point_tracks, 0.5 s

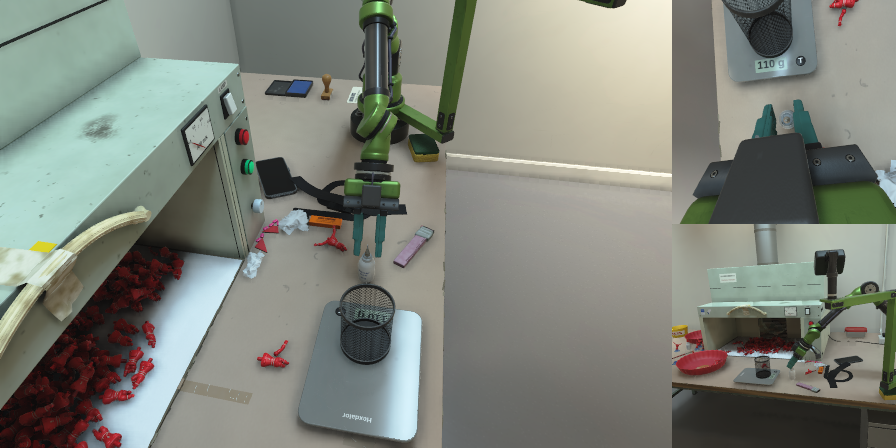R 57 45 756, -6 99 10, -99 -7 9, 26. Camera 615, -1 -75 -66
0: (371.7, 180.6, 0.744)
1: (379.9, 249.0, 0.754)
2: (353.9, 247.0, 0.758)

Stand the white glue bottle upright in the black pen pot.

0: (371.7, 180.2, 0.746)
1: (378.2, 248.3, 0.756)
2: (355.6, 246.5, 0.760)
